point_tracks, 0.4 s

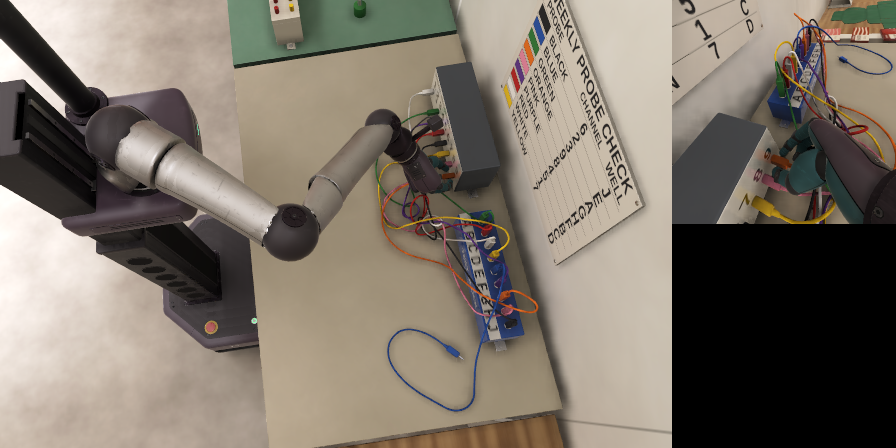R 267 -117 1202, 62 -8 78, 25 96 -10, 9, tips 15 31 124, 15 65 126, 6 44 73, -10 41 63, -22 39 57. Base. Camera 1168, -5 -33 -94
0: (421.7, 174.6, 1.108)
1: (444.3, 168.6, 1.203)
2: (447.5, 179.9, 1.200)
3: (0.015, 0.031, 0.124)
4: (0.015, 0.065, 0.126)
5: (0.006, 0.044, 0.073)
6: (-0.010, 0.041, 0.063)
7: (-0.022, 0.039, 0.057)
base: (0.000, 0.000, 0.000)

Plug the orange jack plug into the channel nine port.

0: (415.4, 173.0, 1.076)
1: (439.3, 166.9, 1.171)
2: (442.6, 179.1, 1.168)
3: (0.015, 0.029, 0.125)
4: (0.015, 0.064, 0.126)
5: (0.006, 0.044, 0.074)
6: (-0.010, 0.041, 0.066)
7: (-0.021, 0.039, 0.060)
